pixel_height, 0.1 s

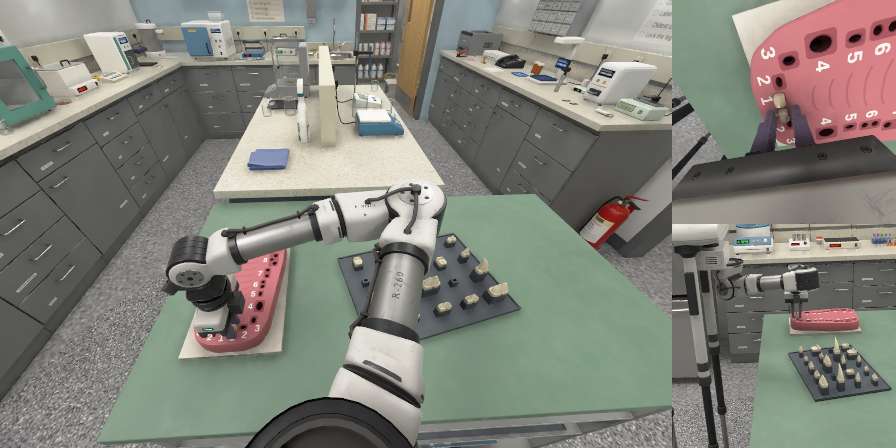R -227 541 264, 1 100 0, -7 0 100, 22. Base. Head -3 42. Camera 609, 0 67 74, 100 0 0

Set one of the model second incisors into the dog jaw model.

R231326069500500500498 B500500500 E500500
